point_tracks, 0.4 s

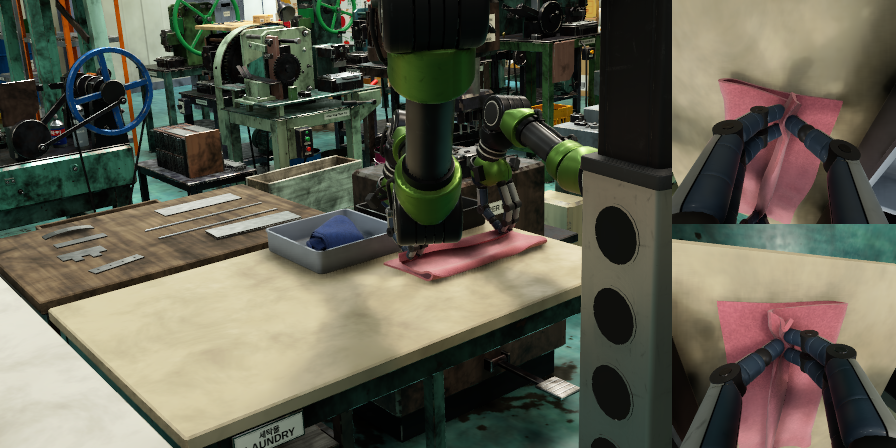R 344 2 1753, 23 97 11, 64 -6 -77, 0, tips 0 -8 146, 12 8 147, -12 6 147. L 146 50 1642, 22 97 10, -59 5 81, 0, tips 0 10 146, 12 -7 148, -12 -7 148. Base. Camera 581, -7 -95 -29
0: (488.9, 167.5, 1.739)
1: (497.0, 224.2, 1.760)
2: (504.7, 223.6, 1.745)
3: (0.000, -0.008, 0.146)
4: (0.012, 0.008, 0.147)
5: (-0.012, 0.006, 0.147)
10: (397.1, 188.3, 1.629)
11: (406.8, 248.6, 1.650)
12: (413.6, 248.4, 1.634)
13: (0.000, 0.010, 0.146)
14: (0.012, -0.007, 0.148)
15: (-0.012, -0.007, 0.148)
base: (0.000, 0.000, 0.000)

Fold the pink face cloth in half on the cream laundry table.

0: (488.8, 169.1, 1.744)
1: (492.0, 225.9, 1.775)
2: (508.8, 224.8, 1.741)
3: (0.000, -0.023, 0.146)
4: (0.012, 0.022, 0.146)
5: (-0.012, 0.022, 0.147)
10: (396.7, 189.9, 1.632)
11: (402.1, 250.1, 1.663)
12: (417.0, 249.9, 1.627)
13: (0.000, 0.023, 0.146)
14: (0.012, -0.022, 0.147)
15: (-0.012, -0.022, 0.147)
